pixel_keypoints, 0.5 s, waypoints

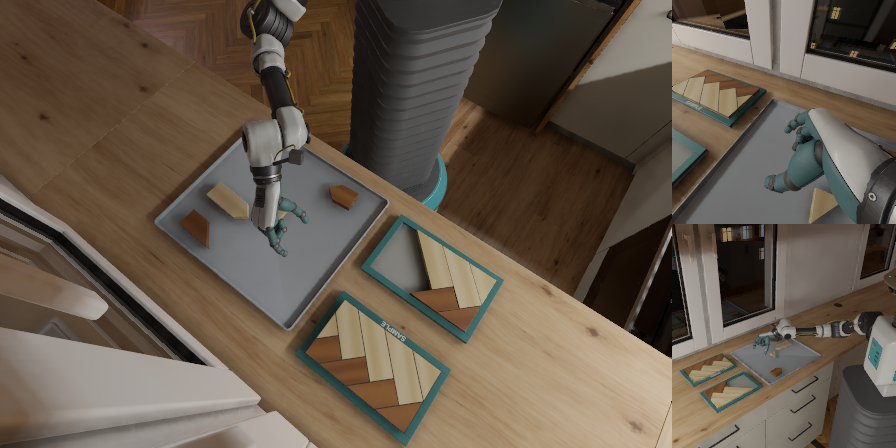R -95 26 840, 49 56 67, -48 81 -34, 51, tips 15 1 125, 15 92 125, 6 44 74, -10 40 66, -21 39 60. Base. Camera 851, -1 -41 -91

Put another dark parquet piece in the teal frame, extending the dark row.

R423469501465496502447538500t500500500m500500499r500500500l500500500 B492417432
